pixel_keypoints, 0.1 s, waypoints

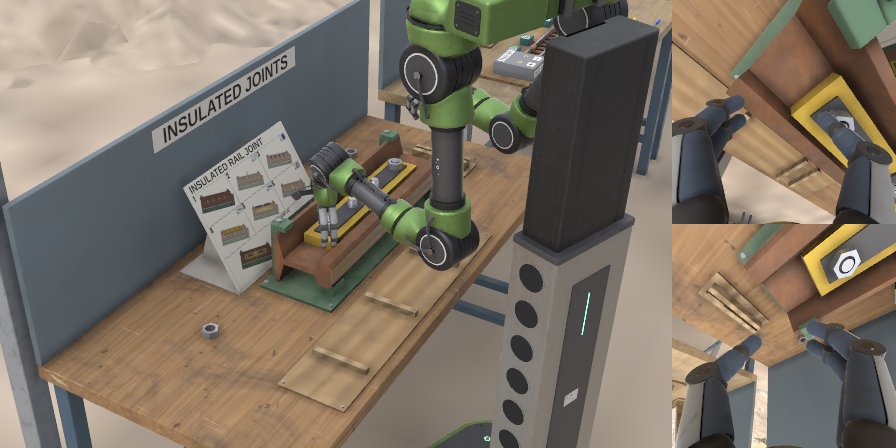R 249 -319 2664, -19 67 72, -87 22 -44, 49, tips 0 -34 146, 12 33 147, -12 32 146. L -26 15 2315, 0 84 54, -18 -53 83, 80, tips 0 47 146, 12 -51 147, -12 -50 147. Base. Camera 1415, 0 -84 -54

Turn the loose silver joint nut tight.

R599279501598326501576333500t500500500i500499500m500500500 L489433511486483507493509515t500488500i500511500m500511500 B500500500
